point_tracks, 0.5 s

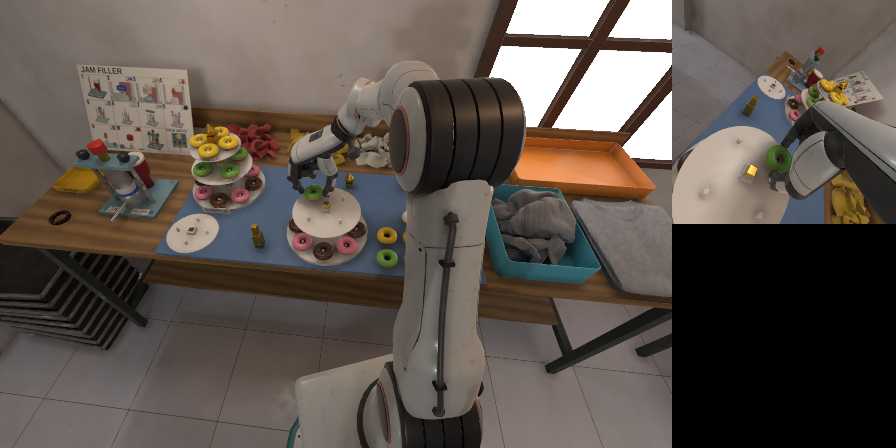R -65 -97 846, 0 65 76, -99 -12 10, 30, tips 21 30 176, 21 100 177, 9 62 97, -14 58 86, -31 57 78. Base. Camera 726, 0 -65 -76
0: (309.2, 153.7, 0.754)
1: (320.6, 189.8, 0.843)
2: (303.2, 187.8, 0.848)
3: (0.021, 0.030, 0.176)
4: (0.021, 0.100, 0.177)
5: (0.009, 0.062, 0.097)
6: (-0.014, 0.058, 0.086)
7: (-0.031, 0.057, 0.078)
base: (0.000, 0.000, 0.000)

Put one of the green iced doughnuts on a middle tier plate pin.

0: (309.3, 156.5, 0.761)
1: (320.0, 191.9, 0.850)
2: (304.0, 190.0, 0.855)
3: (0.022, 0.032, 0.176)
4: (0.021, 0.098, 0.178)
6: (-0.015, 0.059, 0.086)
7: (-0.030, 0.057, 0.078)
